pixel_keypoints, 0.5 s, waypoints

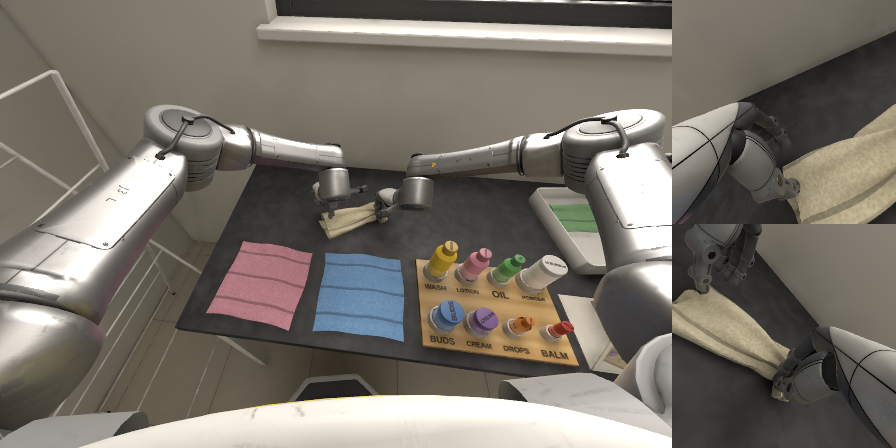R 158 -25 857, 1 61 79, -33 -74 58, 0, tips 19 53 131, 24 60 136, 6 62 136, -11 55 132. L -27 -54 848, 0 61 79, 35 74 -57, 45, tips 13 -20 135, 25 -81 135, 6 -81 136, -11 -82 131. Base. Head -4 52. Camera 693, 0 -61 -79

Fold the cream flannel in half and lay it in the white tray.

R550451501545491501543485501t502523488i498480490m500489494r500500500 L490435496495483497488463497t500500500i500500500m500500500r500500500 B500500500
